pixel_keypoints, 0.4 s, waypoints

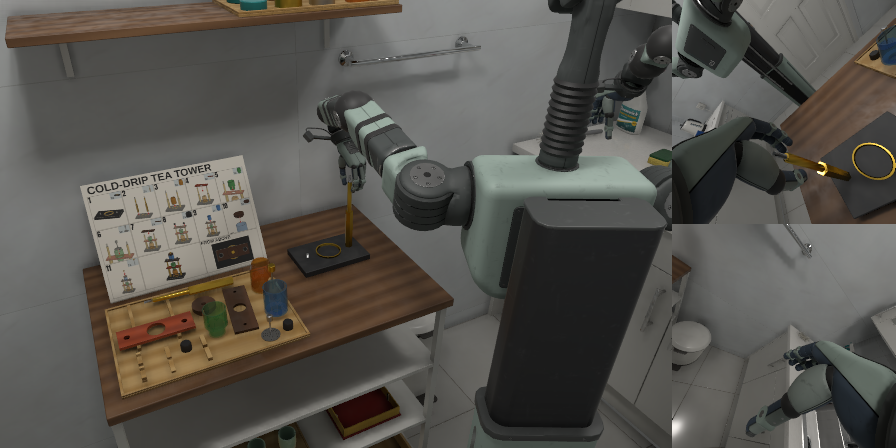R 610 -224 1243, 0 86 52, 1 -52 86, 81, tips 13 -10 103, 18 89 104, 3 90 105, -11 90 102. L 38 -106 1449, -2 86 51, -60 -42 68, 33, tips 13 -16 104, 20 -63 105, 5 -62 105, -8 -34 54. Base. Camera 879, 0 -85 -52

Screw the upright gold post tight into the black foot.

R775277499770366499752343499 L513378500501440487524441512t500501500i500500500m500500500r500500501 B500500500
